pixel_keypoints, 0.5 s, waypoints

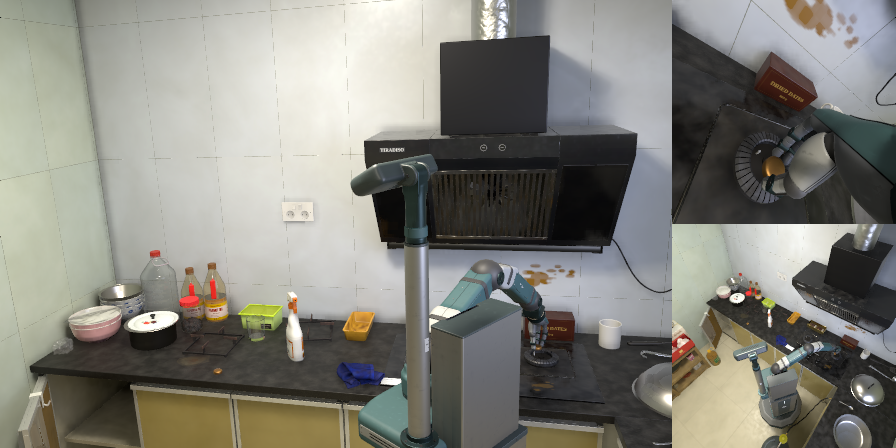R 740 438 2096, 5 97 23, 67 -20 71, 27, tips 15 14 125, 22 56 126, 4 56 125. Base. Camera 1041, -5 -97 -23

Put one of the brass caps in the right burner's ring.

R707631501704678504708674498t501519497i499489496m501493497 B500500500
